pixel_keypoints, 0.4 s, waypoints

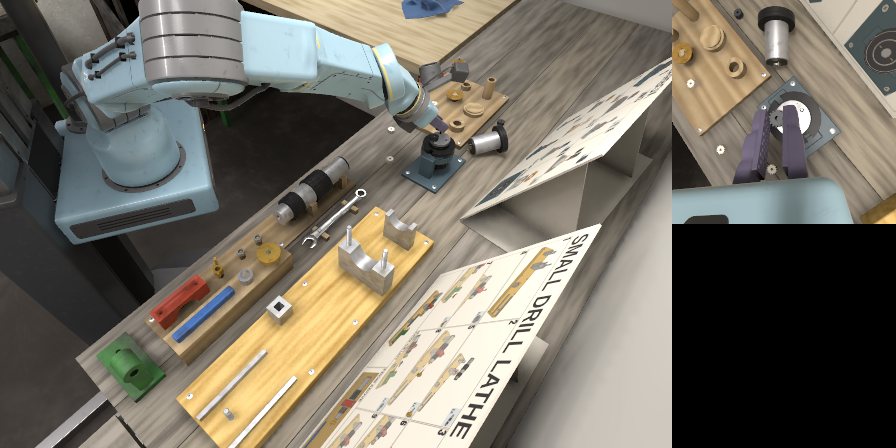R 198 -188 812, 69 24 69, 34 73 -59, 14. Base. Camera 636, -2 -62 -78

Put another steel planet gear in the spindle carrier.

R568312508600347505608360509 B500500500
